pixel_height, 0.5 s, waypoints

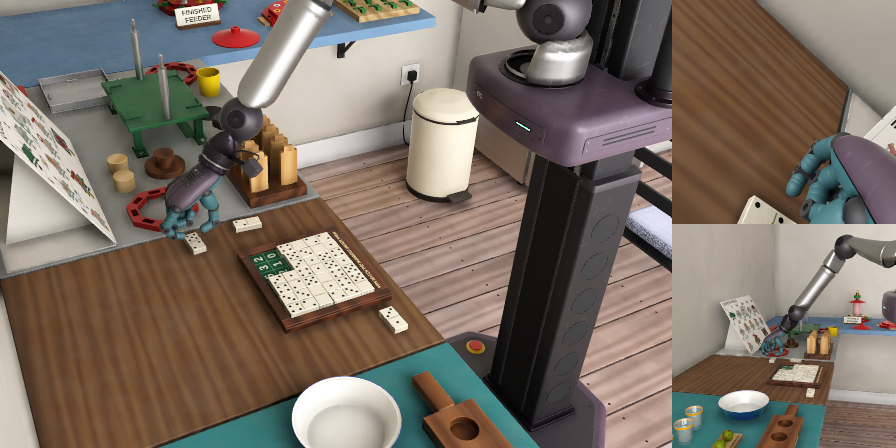R -238 846 1127, 0 100 0, -86 0 -51, 16, tips 17 25 107, 17 69 107, 6 43 74, -10 40 66, -21 39 59. Base. Camera 869, 2 58 81, 100 -3 0

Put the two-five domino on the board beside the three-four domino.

R193244003500500500499t501502500i500498500m500500500r500500500l500500500 B500500500
